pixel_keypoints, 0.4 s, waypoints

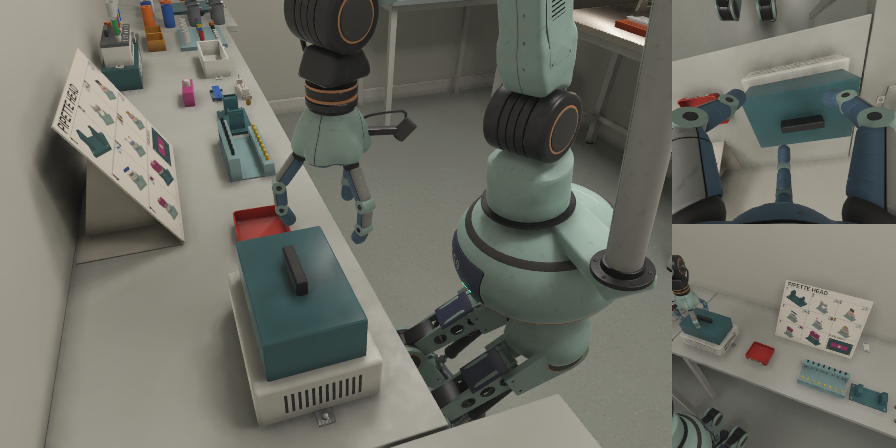R -6 -15 657, 0 81 59, -39 54 -74, 94, tips 0 -55 147, 48 27 146, -48 27 146. Base. Camera 587, 0 -81 -59

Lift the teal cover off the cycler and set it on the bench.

R497355499513447502478517497t500500500i501501500m499501500 B563493499
